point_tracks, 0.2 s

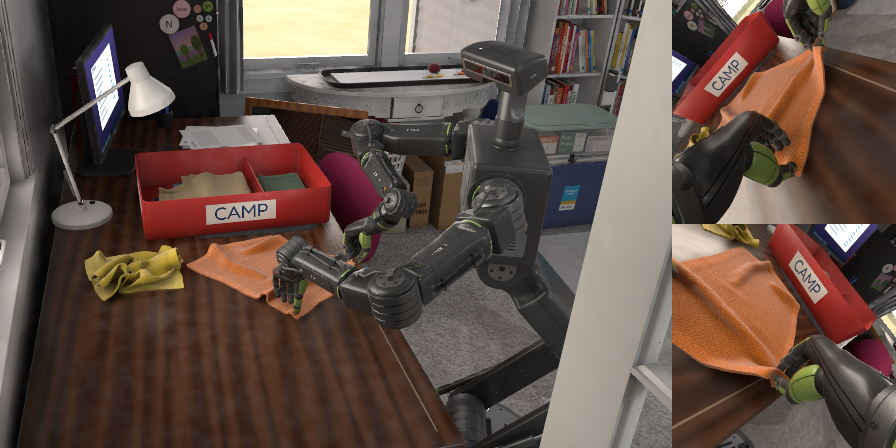R 54 92 1835, -6 88 47, -78 -34 53, 2, tips 18 41 122, 21 59 125, 4 57 125, -13 54 122, -27 55 109. L -94 189 1672, -5 88 47, 12 47 -87, 26, tips 15 -26 125, 21 -67 125, 4 -67 125, -12 -67 122, -28 -70 109. Base. Camera 956, 5 -89 -45
0: (359.1, 217.5, 1.779)
1: (358.9, 259.6, 1.829)
2: (352.1, 256.6, 1.841)
3: (0.018, 0.041, 0.122)
4: (0.021, 0.059, 0.125)
5: (0.004, 0.057, 0.125)
6: (-0.013, 0.054, 0.122)
7: (-0.027, 0.055, 0.109)
10: (296.7, 259.2, 1.616)
11: (296.1, 307.9, 1.652)
12: (294.7, 297.0, 1.692)
13: (0.015, -0.026, 0.125)
14: (0.021, -0.067, 0.125)
15: (0.004, -0.067, 0.125)
16: (-0.012, -0.067, 0.122)
17: (-0.028, -0.070, 0.109)
base: (0.000, 0.000, 0.000)

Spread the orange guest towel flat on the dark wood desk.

0: (359.2, 217.5, 1.779)
1: (358.6, 259.5, 1.829)
2: (352.5, 256.7, 1.840)
3: (0.017, 0.052, 0.118)
4: (0.021, 0.050, 0.122)
5: (0.004, 0.054, 0.123)
6: (-0.013, 0.053, 0.122)
10: (296.9, 257.9, 1.616)
11: (296.6, 309.0, 1.644)
12: (294.7, 293.7, 1.700)
13: (0.015, -0.014, 0.125)
14: (0.021, -0.079, 0.125)
15: (0.004, -0.079, 0.125)
16: (-0.012, -0.078, 0.122)
17: (-0.028, -0.081, 0.109)
